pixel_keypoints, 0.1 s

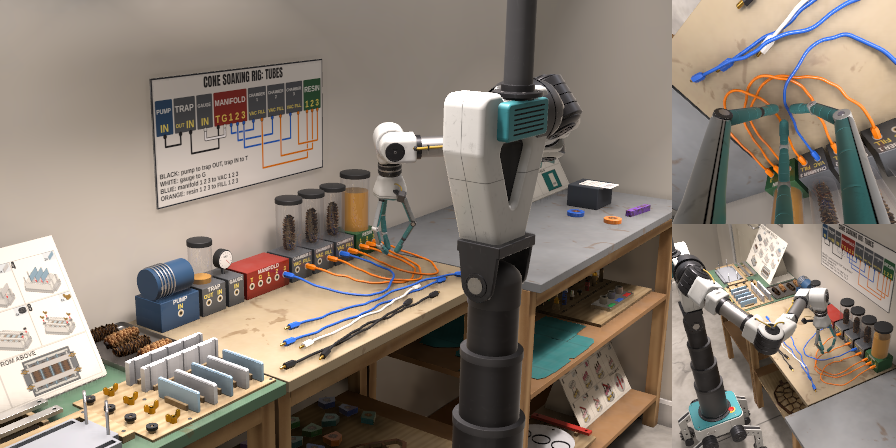R 140 62 2410, 3 93 37, -98 -6 21, 19, tips 0 -16 200, 14 8 199, -14 8 200. Base. Camera 1634, 0 -96 -26

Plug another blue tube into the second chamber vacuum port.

R574468510583534506567531511t500500500i500500500m499500500 B500500500
